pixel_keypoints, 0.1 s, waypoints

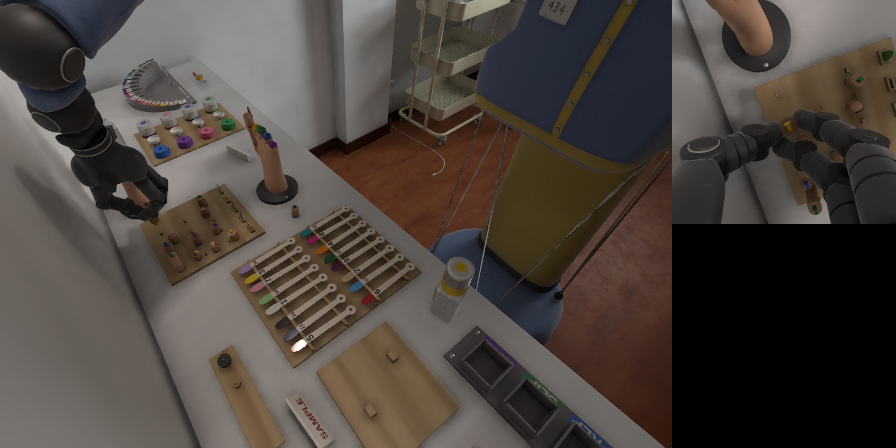R -394 -32 709, -5 51 86, 97 -19 16, 0, tips 0 -12 175, 15 18 179, -15 -1 173. Base. Camera 1365, -5 -66 -75

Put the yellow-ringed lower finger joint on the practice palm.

R275364437300432446312429447t500529483i500467484m500487492 B500499500
